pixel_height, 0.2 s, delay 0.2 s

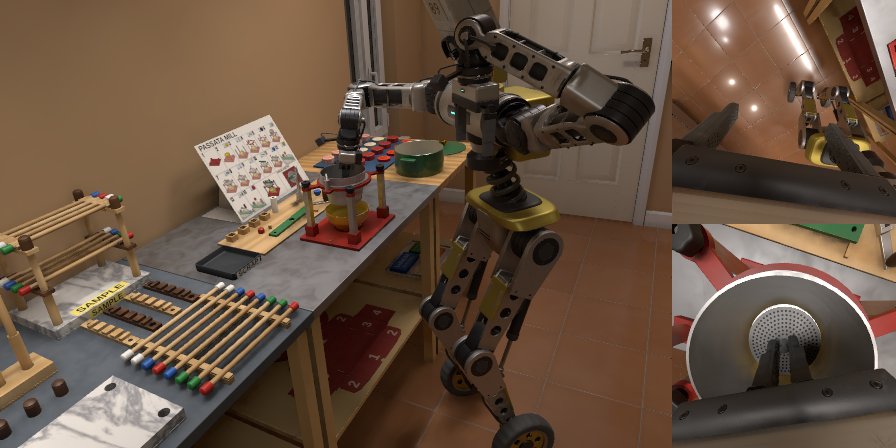R -31 564 1463, -17 99 0, 2 0 100, 13. L 248 319 1008, 0 100 0, -21 0 98, 110. Base. Camera 709, -4 43 90, 100 10 0

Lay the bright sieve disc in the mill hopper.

R344189133500500500487 L473141391 B500500500
